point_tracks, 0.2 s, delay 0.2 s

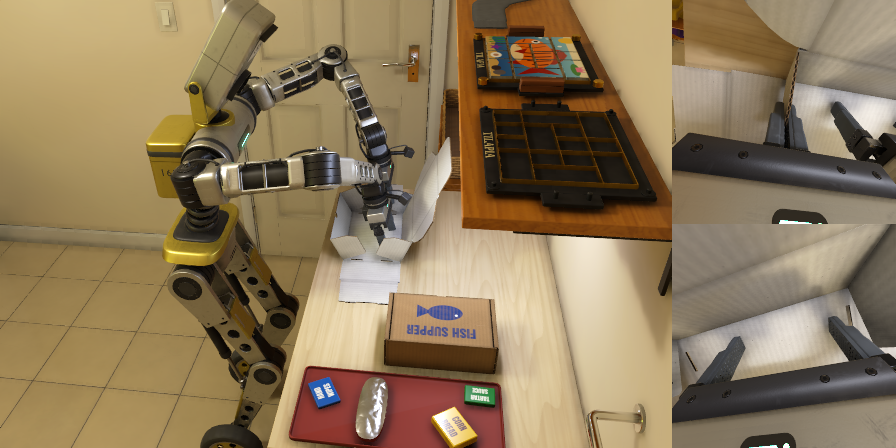R 147 41 1747, 29 81 51, -19 57 -80, 110. L 160 -74 1844, 27 81 52, -17 57 -80, 3. Base. Camera 1060, -4 -82 -57
0: (376.5, 202.1, 1.687)
1: (390.6, 224.4, 1.799)
2: (384.8, 251.9, 1.696)
10: (380.1, 162.7, 1.781)
11: (389.1, 200.0, 1.835)
12: (389.9, 195.8, 1.853)
base: (0.000, 0.000, 0.000)

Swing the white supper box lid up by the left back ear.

0: (378.3, 206.8, 1.692)
1: (392.3, 229.0, 1.804)
2: (385.7, 256.6, 1.701)
10: (379.8, 170.1, 1.794)
11: (388.5, 206.9, 1.848)
12: (389.4, 202.6, 1.866)
